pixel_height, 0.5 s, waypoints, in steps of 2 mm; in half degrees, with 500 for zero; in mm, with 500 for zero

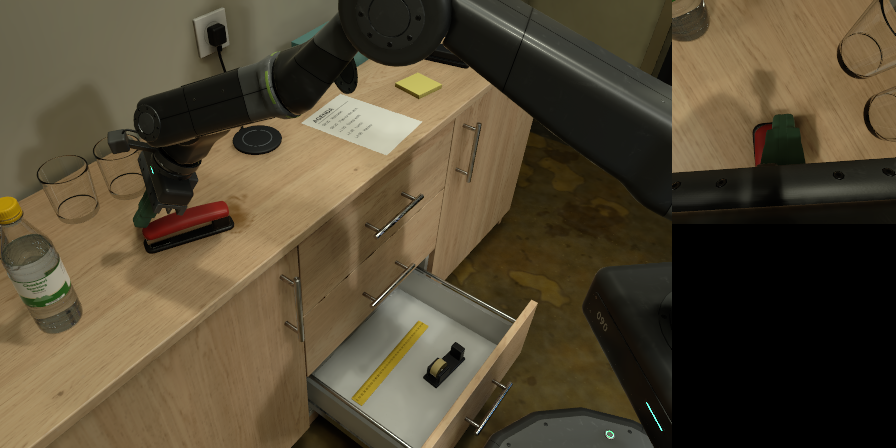R -312 611 690, -54 84 -4, -39 -21 90, 0. Camera 1394, 0 67 74, 100 1 0

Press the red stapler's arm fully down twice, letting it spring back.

R141218391500500500505
